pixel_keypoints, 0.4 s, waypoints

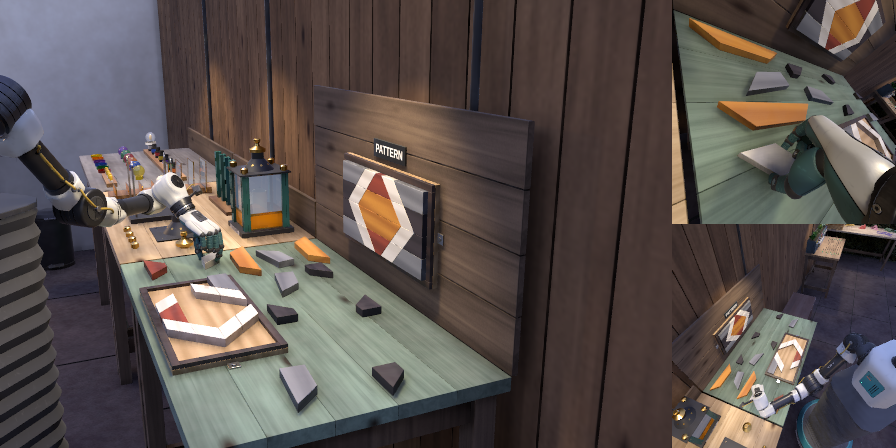R -356 92 1905, 4 96 26, 90 8 -42, 24, tips 15 18 124, 15 71 125, 7 44 74, -10 40 66, -22 39 59. Base. Camera 622, -1 -96 -27

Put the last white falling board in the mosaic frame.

R369470495369531493377533496t502524495i503478494m500500493r500500493l501501494 B500500500
